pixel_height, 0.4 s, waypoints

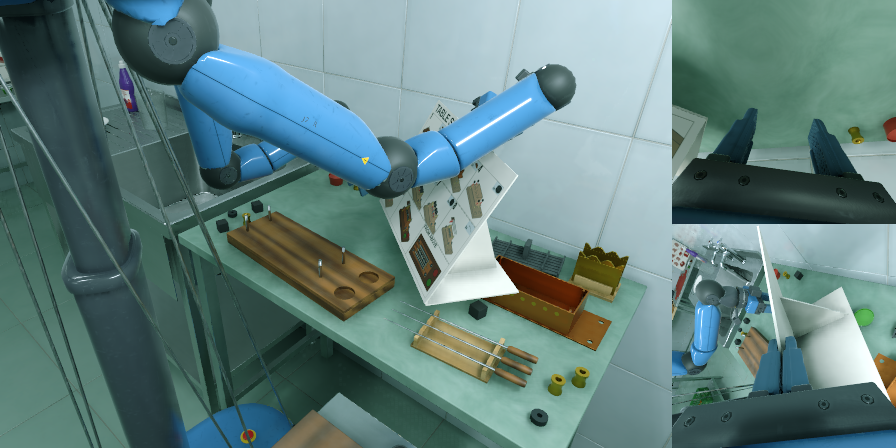R 269 353 954, -41 62 67, 86 50 7, 7. L 61 594 1207, 28 95 14, -46 0 89, 62. Base. Camera 704, 0 51 86, 100 0 0

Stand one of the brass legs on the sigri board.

R464134352500500500493 L368178087504488495488 B500500500
